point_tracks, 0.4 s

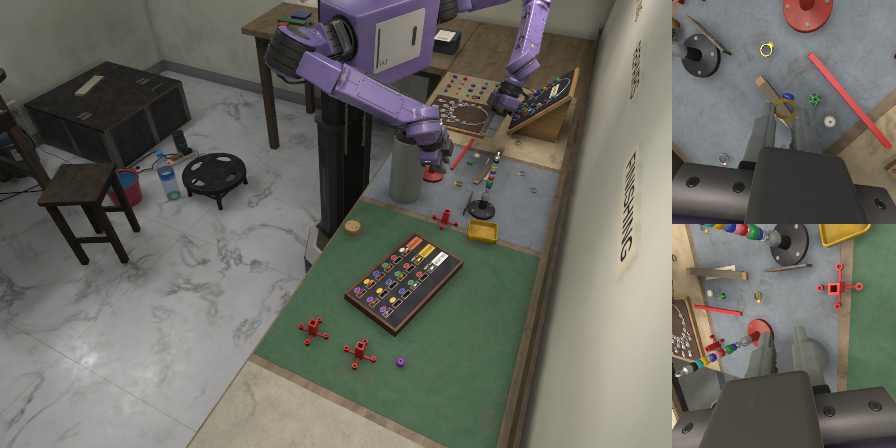R 288 -160 1207, 42 37 83, -30 92 -25, 20. L 479 -289 1401, -33 83 45, -10 -51 86, 20. Base. Camera 930, -1 -71 -70
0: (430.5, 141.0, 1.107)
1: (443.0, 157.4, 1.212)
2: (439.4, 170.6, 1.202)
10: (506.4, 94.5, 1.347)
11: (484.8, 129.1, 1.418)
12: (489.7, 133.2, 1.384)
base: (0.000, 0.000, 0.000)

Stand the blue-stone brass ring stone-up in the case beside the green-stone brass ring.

0: (446.2, 116.8, 1.147)
1: (465.1, 127.3, 1.242)
2: (456.6, 139.7, 1.248)
10: (496.5, 99.2, 1.274)
11: (469.0, 134.1, 1.306)
12: (474.3, 136.9, 1.294)
